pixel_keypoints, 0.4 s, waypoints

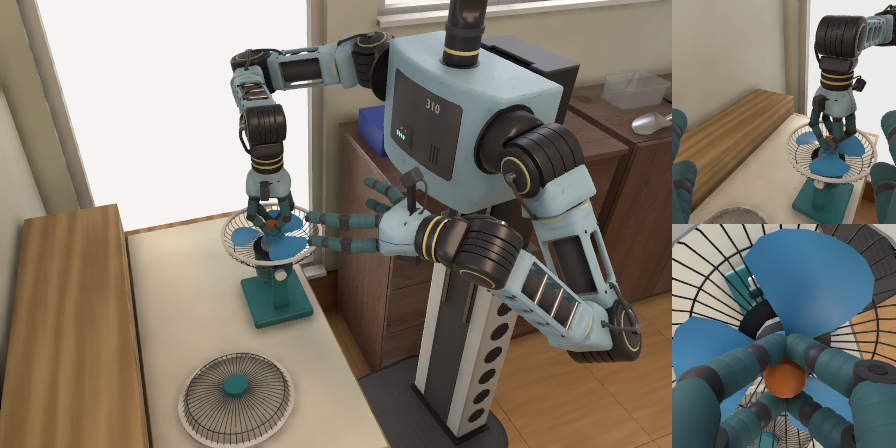R -129 1 1113, -2 81 59, 100 4 -3, 0, tips 19 -4 131, 19 7 131, -19 4 130, -19 -3 129. L 14 -19 803, -77 -26 58, 63 -41 66, 112, tips 19 66 131, 19 -66 131, -19 -66 131, -19 66 131. Base. Camera 883, 2 -81 -59

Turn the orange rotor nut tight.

R432423500433494508437505491t499514493i500481489m500482490r500517491 L579511500 B500500500
